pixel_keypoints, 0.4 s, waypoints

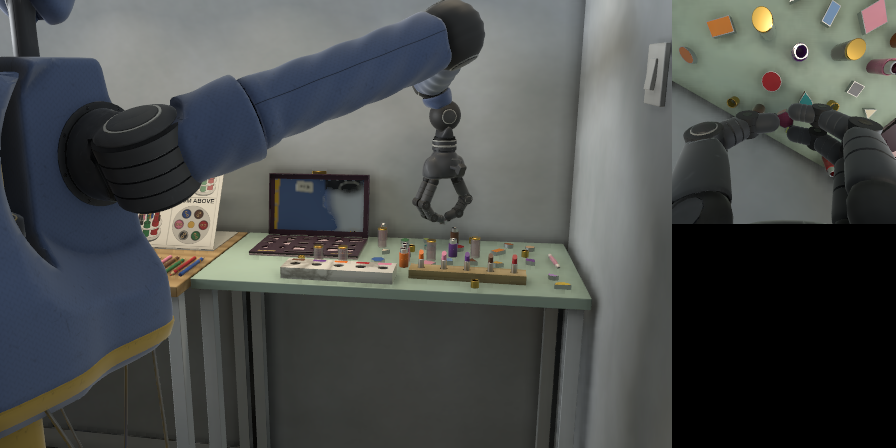R 272 -10 1670, 2 97 25, -94 10 -34, 9, tips 0 -17 159, 15 14 160, -15 15 160. Base. Camera 459, -1 -97 -24

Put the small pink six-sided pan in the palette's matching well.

R544424505547493503540495505t500503499i500497498m500497498 B500500500
